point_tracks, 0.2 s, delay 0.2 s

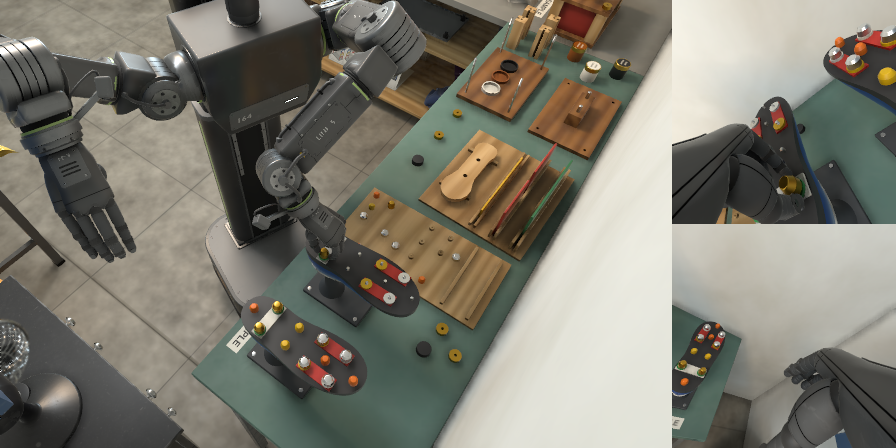R -294 -5 645, -2 55 83, 52 71 -46, 81, tips 13 -10 103, 18 89 104, 3 90 105, -11 90 102, -24 88 86. L -21 56 944, -2 55 84, -89 -39 23, 9, tips 12 -23 105, 13 -53 106, 6 -37 62, -8 -34 55, -18 -33 50. Base. Camera 1015, 2 -55 -83
0: (74.6, 159.5, 0.545)
1: (102.1, 193.4, 0.668)
2: (125.8, 247.4, 0.621)
3: (0.013, -0.010, 0.103)
4: (0.018, 0.089, 0.104)
5: (0.003, 0.090, 0.105)
6: (-0.011, 0.090, 0.102)
7: (-0.024, 0.088, 0.086)
10: (324.2, 217.1, 0.844)
11: (317.6, 248.7, 0.948)
12: (330.7, 254.6, 0.941)
13: (0.012, -0.023, 0.105)
14: (0.013, -0.053, 0.106)
15: (0.006, -0.037, 0.062)
16: (-0.008, -0.034, 0.055)
17: (-0.018, -0.033, 0.050)
base: (0.000, 0.000, 0.000)

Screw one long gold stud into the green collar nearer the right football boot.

0: (74.9, 159.9, 0.545)
1: (102.5, 193.6, 0.668)
2: (126.3, 247.6, 0.621)
10: (323.3, 216.1, 0.843)
11: (318.6, 250.0, 0.944)
12: (328.6, 252.2, 0.941)
13: (0.014, -0.038, 0.100)
14: (0.015, -0.038, 0.101)
15: (0.006, -0.037, 0.060)
16: (-0.008, -0.034, 0.052)
17: (-0.017, -0.033, 0.048)
